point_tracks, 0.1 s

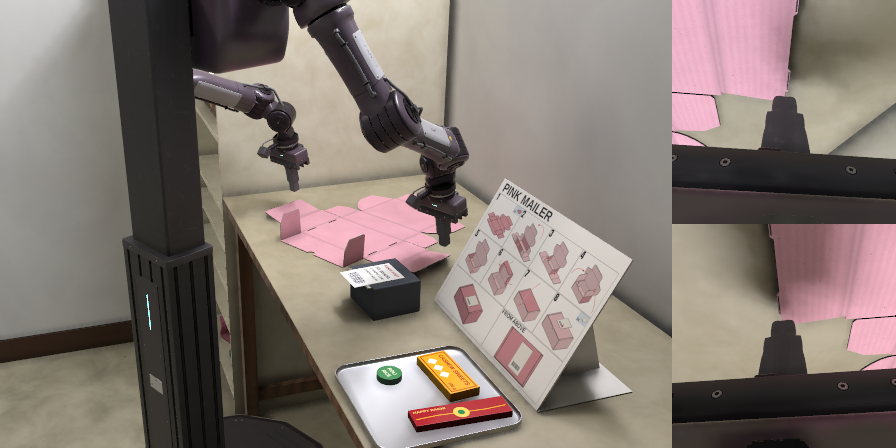R 254 38 1902, 13 85 51, -71 -28 65, 0. L -115 -104 2243, 14 85 50, -71 -27 65, 0. Base. Camera 827, 0 -92 -38
0: (440.1, 194.4, 1.841)
1: (446.9, 240.3, 1.895)
2: (440.1, 237.8, 1.908)
10: (286.2, 146.2, 2.183)
11: (291.0, 184.4, 2.250)
12: (295.8, 186.2, 2.236)
base: (0.000, 0.000, 0.000)

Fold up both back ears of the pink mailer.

0: (443.4, 187.7, 1.878)
1: (450.8, 232.6, 1.933)
2: (443.8, 230.2, 1.946)
10: (301.2, 144.7, 2.193)
11: (306.0, 182.6, 2.261)
12: (311.1, 184.4, 2.248)
